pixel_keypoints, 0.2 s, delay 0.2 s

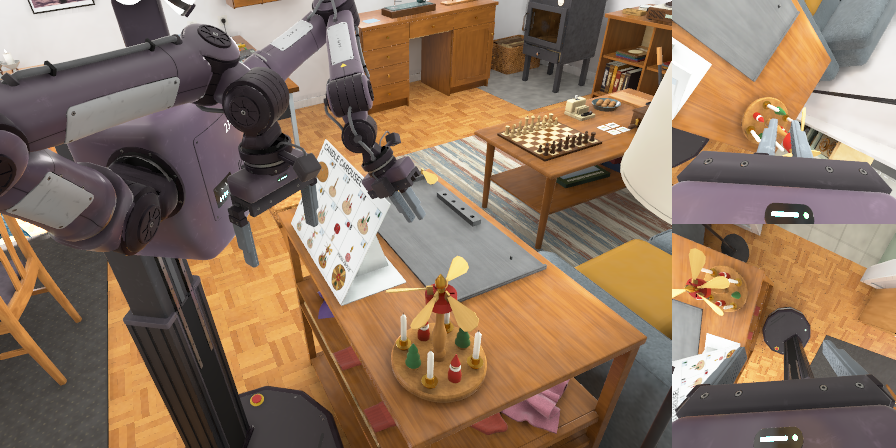R -79 19 700, 9 82 56, -67 47 -57, 110. L 166 -20 998, 57 77 29, 64 -20 -74, 18. Base. Camera 1651, -9 -82 -57

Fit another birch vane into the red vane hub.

R434413497479489498414554498 L547417498585483498571488498 B467546500
